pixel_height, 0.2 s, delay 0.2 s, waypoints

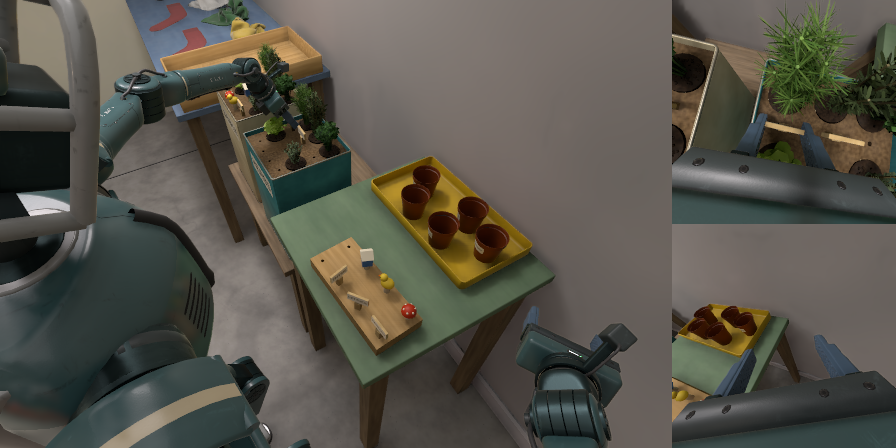R 325 566 265, 46 50 74, 84 2 -54, 82. L -169 655 999, 42 88 22, 46 0 -89, 47. Base. Camera 770, -4 75 66, 100 5 0

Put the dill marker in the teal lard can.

R563327204500501500500 L290119113499500500512 B500500500
